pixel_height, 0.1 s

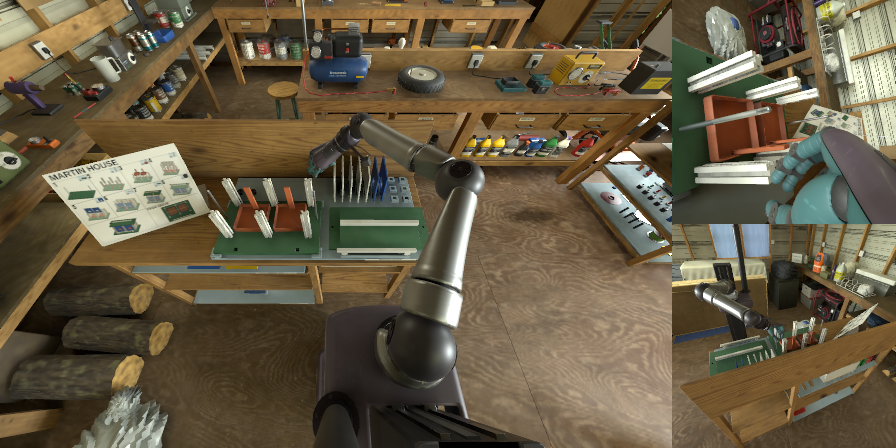R -68 595 640, -33 87 36, -77 -4 -63, 15, tips 15 32 125, 23 62 126, 6 62 125, -10 40 66, -22 39 60. Base. Head 0 56. Camera 810, 0 83 56, 100 0 0

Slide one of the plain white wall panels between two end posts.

R322167214498523499500t500500500i500500500m500500500r500500500l501499500 B500500500
